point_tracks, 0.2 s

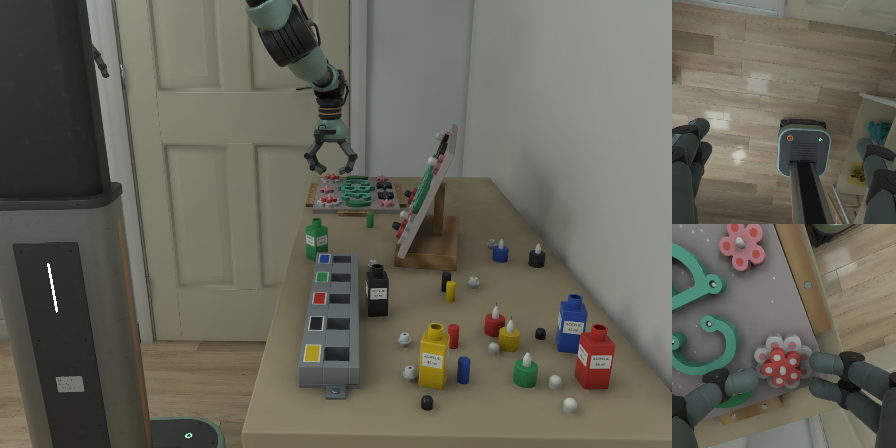R -11 -134 1546, 3 94 34, -93 -10 35, 39, tips 0 -29 130, 12 27 131, -12 28 131. L -702 -410 1574, 0 94 33, 100 -2 5, 126, tips 0 75 145, 12 -74 147, -12 -74 147. Base. Camera 420, 0 -94 -33
0: (329.5, 127.5, 1.505)
1: (341.2, 173.3, 1.535)
2: (320.4, 171.8, 1.556)
3: (0.000, -0.029, 0.130)
4: (0.012, 0.027, 0.131)
5: (-0.012, 0.028, 0.131)
10: (68.8, 24.5, 1.535)
11: (103.1, 71.2, 1.578)
12: (48.0, 71.6, 1.571)
13: (0.000, 0.075, 0.145)
14: (0.012, -0.074, 0.147)
15: (-0.012, -0.074, 0.147)
base: (0.000, 0.000, 0.000)

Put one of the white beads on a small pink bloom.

0: (327.0, 124.7, 1.496)
1: (338.2, 171.3, 1.522)
2: (318.6, 169.1, 1.550)
4: (0.012, 0.028, 0.131)
